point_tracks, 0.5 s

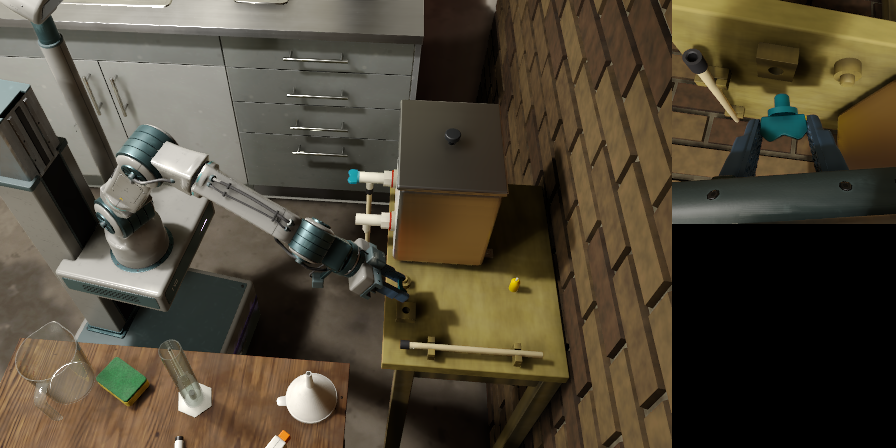R 129 127 1255, 78 43 45, -6 -67 74, 40. Base. Camera 2021, -2 -61 -80
0: (353.3, 261.9, 1.201)
1: (401.1, 297.1, 1.233)
2: (397.0, 275.0, 1.277)
base: (0.000, 0.000, 0.000)

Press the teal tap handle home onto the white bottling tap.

0: (333.4, 236.7, 1.218)
1: (383.2, 266.8, 1.253)
2: (370.4, 261.7, 1.297)
